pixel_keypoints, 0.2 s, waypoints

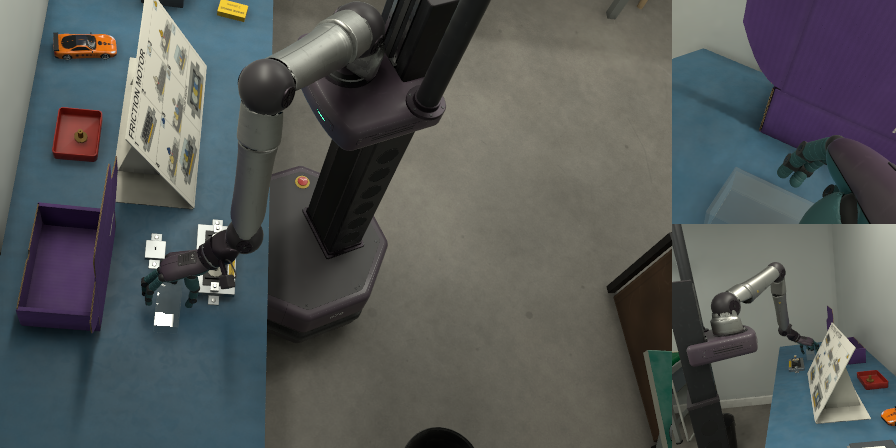R -355 163 1791, -31 71 63, -95 -16 -28, 69, tips 15 5 124, 24 89 125, 6 89 125, -10 40 66, -21 39 60. Base. Camera 1730, 20 -47 -86

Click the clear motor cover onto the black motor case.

R345559506352619506314612507t500500500i500501500m500500500r500501500l500500500 B500500500
